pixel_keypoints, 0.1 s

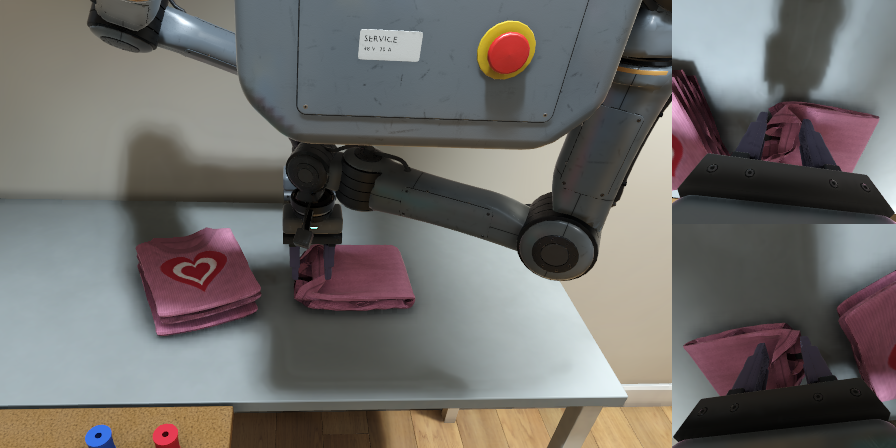R -42 79 953, -4 82 58, -100 0 -7, 45. L -51 4 1058, -4 82 57, 100 -1 7, 45. Base. Camera 1476, 6 -82 -57

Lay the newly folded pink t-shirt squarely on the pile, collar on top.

R492482502506567502469567501 L488422502502503502468502501 B500500500
